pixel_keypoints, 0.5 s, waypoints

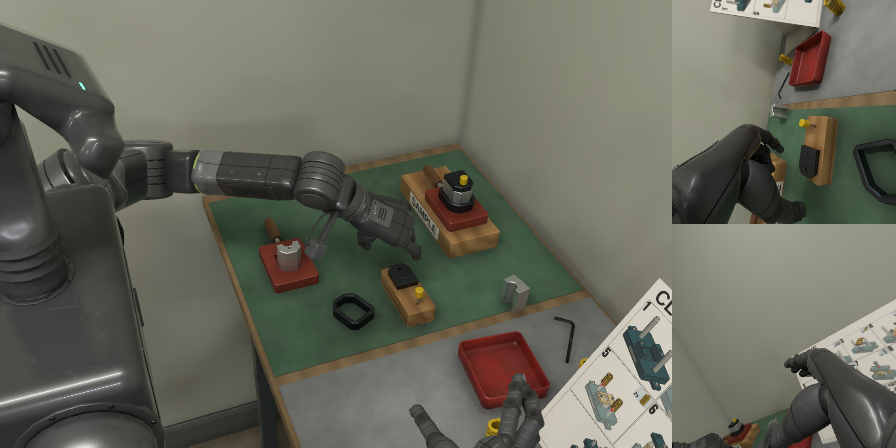R 147 195 822, 1 -53 85, 93 -30 -20, 96, tips 15 -12 123, 21 106 124, 4 106 125, -13 107 122, -28 104 102. L 95 45 1282, 13 39 91, -96 -20 22, 49, tips 15 -3 124, 15 -90 125, 6 -43 74, -10 -40 66, -21 -39 60. Base. Camera 955, 0 -77 -64

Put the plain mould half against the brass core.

R650879500581781500683741500 L631509490631542491663577468t500500500i500499500m500500499r500500499l500500500 B500500500
